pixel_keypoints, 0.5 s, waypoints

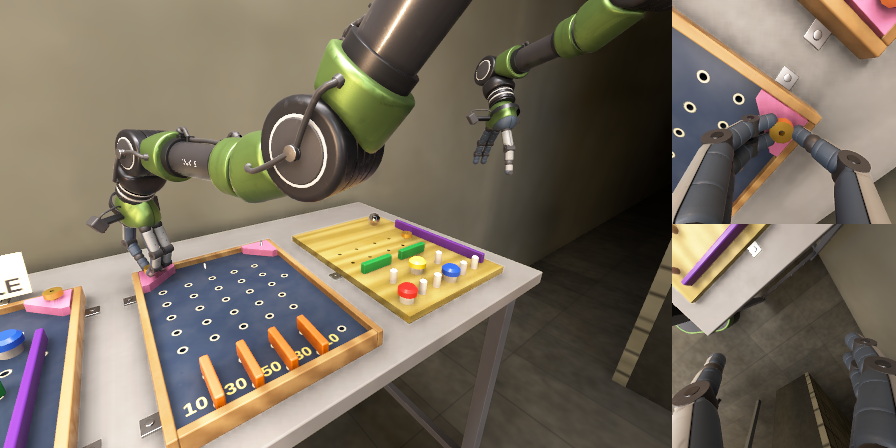R 419 -162 836, 0 93 36, -5 -36 93, 126, tips 0 -75 146, 12 74 147, -12 74 147. L -368 81 620, 0 93 37, -91 -15 39, 15, tips 0 16 144, 12 -15 146, -12 -16 146. Base. Camera 336, 0 -93 -36

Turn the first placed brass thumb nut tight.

R663338499 L300474500308556502321562498t500503500i500496500m500496500 B500500500
